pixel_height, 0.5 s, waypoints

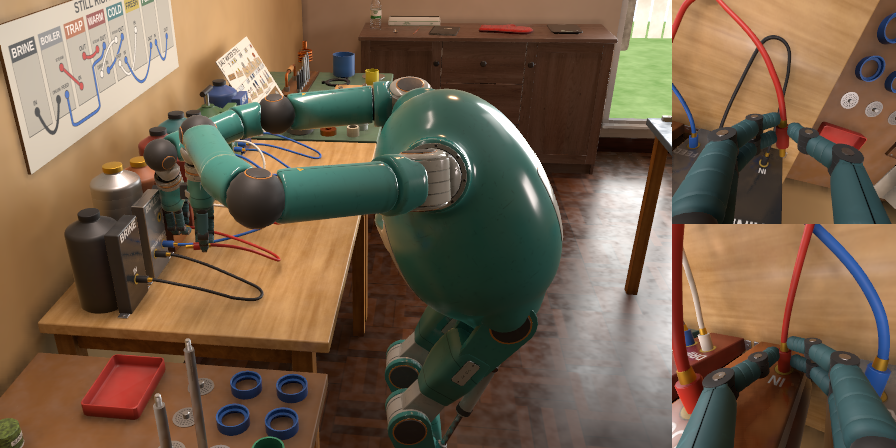R -387 752 1489, 3 92 38, -8 38 -92, 8, tips 0 -13 144, 12 11 146, -12 13 146. L -284 665 1235, -6 100 -1, 15 0 -99, 7, tips 0 12 144, 12 -11 146, -12 -14 146. Base. Camera 821, -1 45 89, 100 2 0

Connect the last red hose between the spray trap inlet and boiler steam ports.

R183223070500500500519t500491502i500511501m500508500 L203242155500500500493t500478488i500519491m500518492 B500500500
